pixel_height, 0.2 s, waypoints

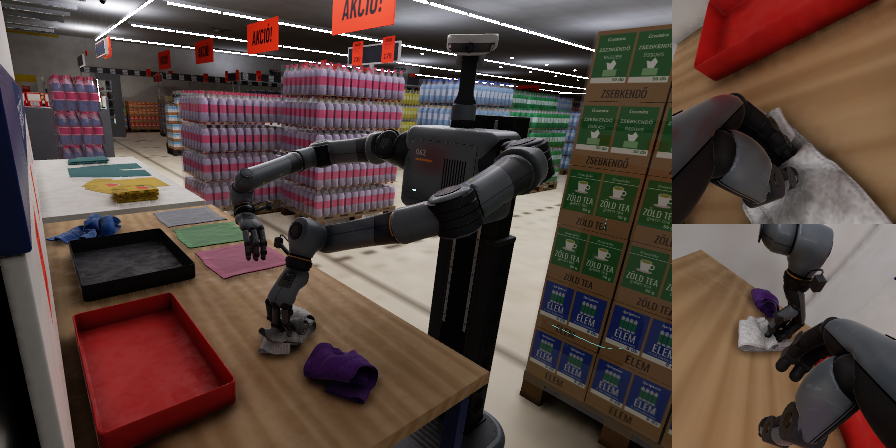R -215 435 1085, 13 94 -32, 36 -34 -87, 50, tips 17 13 123, 27 80 125, 6 80 125, -16 80 121. L -104 510 846, 11 98 17, 49 -20 85, 3, tips 17 -40 122, 25 -59 124, 6 -60 124, -13 -57 121. Base. Camera 537, 1 29 96, 100 -4 0

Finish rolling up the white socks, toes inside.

R256254102500500500501t500500500i500500500r500500500 L286313043499503502497t501493498i500504499m500504499r500502500
